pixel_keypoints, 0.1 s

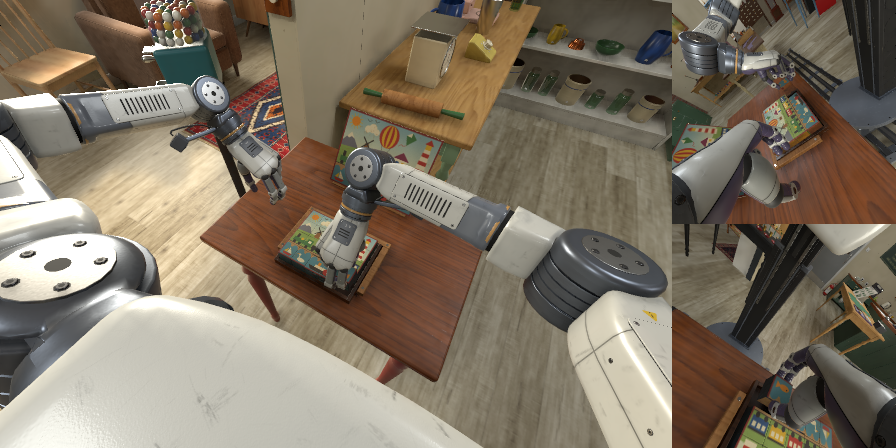R 19 100 586, 0 59 81, -51 69 -51, 33, tips 16 21 124, 24 69 126, 7 70 125, -10 43 56, -22 41 51. L -170 -74 674, 0 59 81, -86 -41 30, 47, tips 15 -16 124, 24 -78 126, 7 -78 126, -10 -40 66, -21 -39 60. Camera 629, 0 -59 -81

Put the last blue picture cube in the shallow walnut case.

R510524499512560493504582506t501515497i499493498m500494499r500500500l500500500 L415392503415443504440461501t500500500i500501500m500500500r500500500l500500500
